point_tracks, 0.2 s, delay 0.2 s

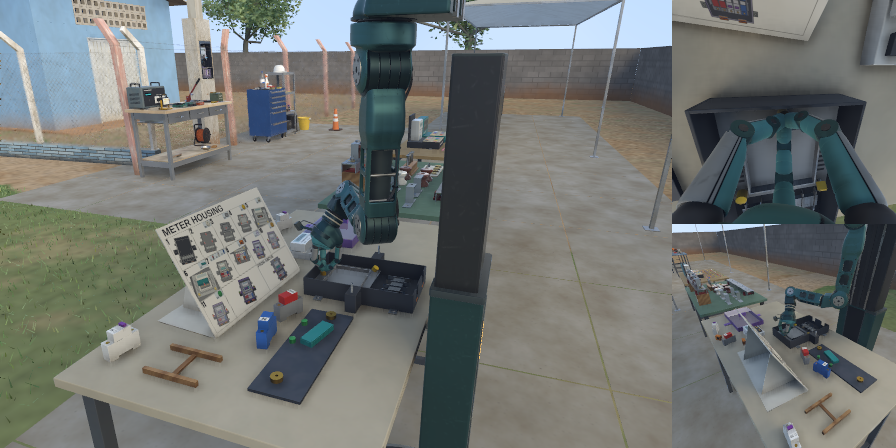R -37 129 1392, -9 84 53, 76 -29 58, 0, tips 0 -4 152, 6 3 151, -6 3 151. Base. Camera 646, 0 -94 -34
0: (326.1, 232.7, 1.328)
1: (320.3, 266.5, 1.386)
2: (325.4, 264.2, 1.398)
3: (0.000, -0.004, 0.152)
4: (0.006, 0.003, 0.151)
5: (-0.006, 0.003, 0.151)
base: (0.000, 0.000, 0.000)

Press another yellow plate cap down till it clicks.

0: (334.9, 233.1, 1.295)
1: (324.1, 272.2, 1.335)
2: (346.8, 264.5, 1.368)
3: (0.000, 0.033, 0.121)
4: (-0.034, -0.020, 0.104)
5: (0.034, -0.020, 0.105)
